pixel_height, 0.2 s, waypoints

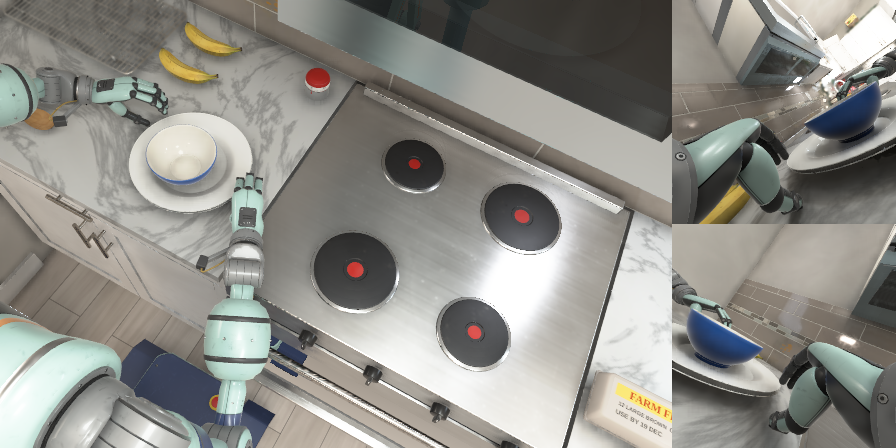R -100 1038 609, -6 73 68, 6 -68 73, 42, tips 14 17 124, 21 73 125, 4 76 126, -13 72 121. L -320 1038 817, 68 74 1, -73 67 -10, 49, tips 16 -11 125, 21 -75 125, 4 -76 125, -12 -71 122. Camera 1079, 9 88 47, 100 -10 0

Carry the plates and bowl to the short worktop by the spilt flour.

R242199071500499496517t501492500i500510501m500510500r500512500 L139103071504501500516t500507500i500491500m500491500r500488500
